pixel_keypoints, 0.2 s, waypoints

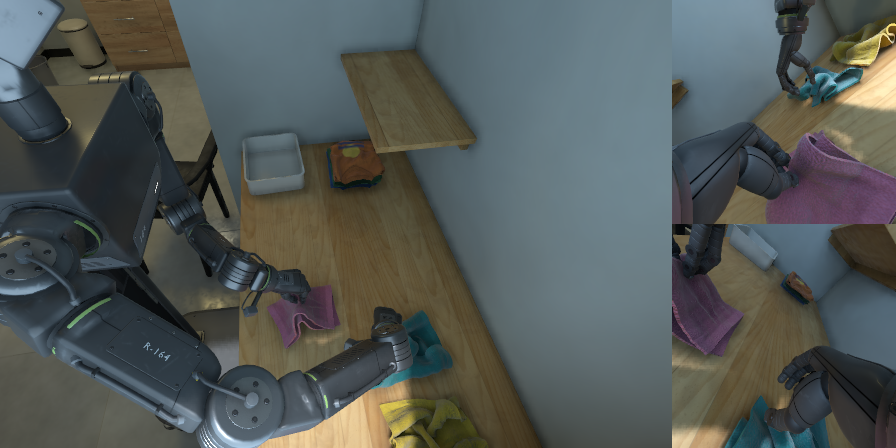R 102 261 806, -2 62 78, 15 -77 62, 34, tips 13 16 104, 18 63 105, 3 63 105, -10 63 102, -23 64 92. L -93 194 843, 11 60 79, -97 23 -3, 3, tips 13 -29 105, 18 -45 106, 2 -43 105, -11 -38 102, -23 -40 92. Base. Camera 864, 2 -62 -78

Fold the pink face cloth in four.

R547627500539671503541644497t500501500i500499500m500500499r500500500l500500500 L450572478460606481466604480t505464480i498523489m502510495r501500500l500500500 B500500500
